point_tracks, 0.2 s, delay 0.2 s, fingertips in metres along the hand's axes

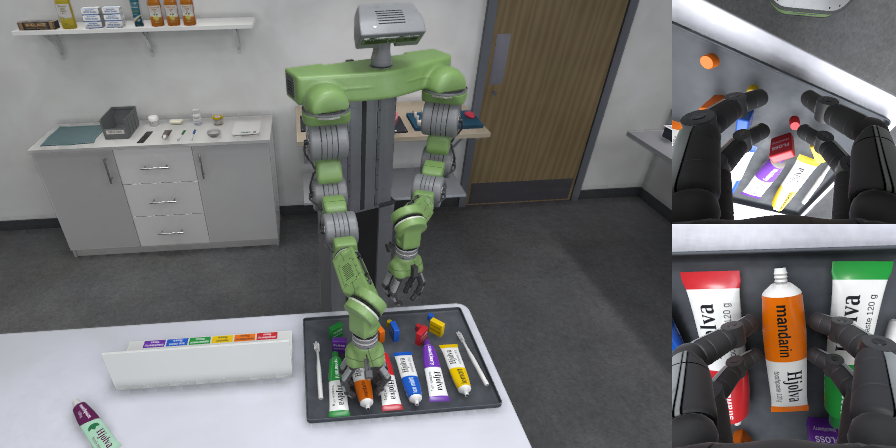R 70 406 1171, 2 88 48, -100 5 -6, 44, tips 18 -30 146, 18 30 146, -18 30 146, -18 -30 147. L 192 205 1343, 2 84 55, 89 -26 37, 29, tips 19 22 146, 18 -22 146, -18 -22 146, -18 21 146. Base. Camera 1005, -1 -84 -55
0: (363.6, 349.6, 1.114)
1: (375.8, 384.7, 1.173)
2: (350.3, 386.7, 1.169)
3 thumb: (0.018, -0.030, 0.146)
4 index: (0.018, 0.030, 0.146)
5 middle: (-0.018, 0.030, 0.146)
6 ring: (-0.018, -0.030, 0.147)
10: (404.6, 261.4, 1.277)
11: (409.0, 291.9, 1.352)
12: (394.8, 297.4, 1.334)
13 thumb: (0.019, 0.022, 0.146)
14 index: (0.018, -0.022, 0.146)
15 middle: (-0.018, -0.022, 0.146)
16 ring: (-0.018, 0.021, 0.146)
base: (0.000, 0.000, 0.000)

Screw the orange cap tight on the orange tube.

0: (363.4, 349.8, 1.115)
1: (372.8, 385.1, 1.174)
2: (352.8, 386.6, 1.171)
3 thumb: (0.018, -0.024, 0.146)
4 index: (0.018, 0.023, 0.146)
5 middle: (-0.018, 0.029, 0.146)
6 ring: (-0.018, -0.027, 0.147)
10: (404.5, 261.3, 1.277)
11: (408.9, 291.9, 1.352)
12: (394.8, 297.3, 1.334)
